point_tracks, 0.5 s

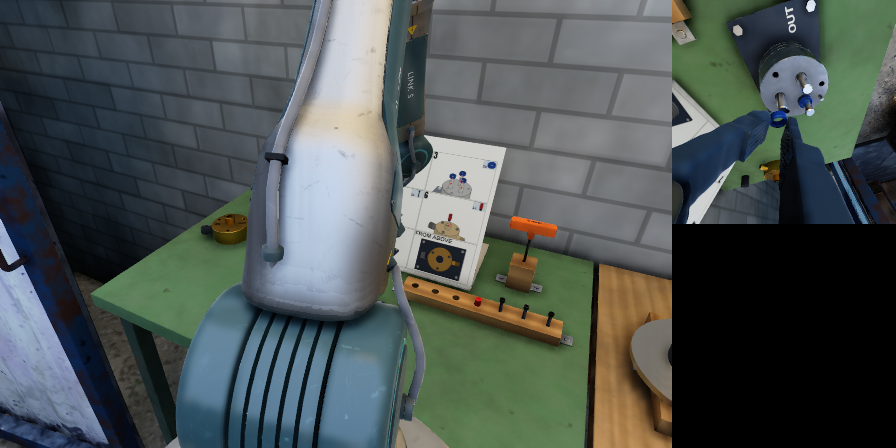R 1 48 830, -40 68 62, -82 4 -58, 17. Base. Camera 601, -2 -85 -52
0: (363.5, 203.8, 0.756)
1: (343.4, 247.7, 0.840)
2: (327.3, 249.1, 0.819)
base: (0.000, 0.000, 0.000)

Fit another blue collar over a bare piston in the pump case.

0: (362.3, 212.6, 0.760)
1: (340.4, 255.7, 0.842)
2: (326.4, 257.0, 0.823)
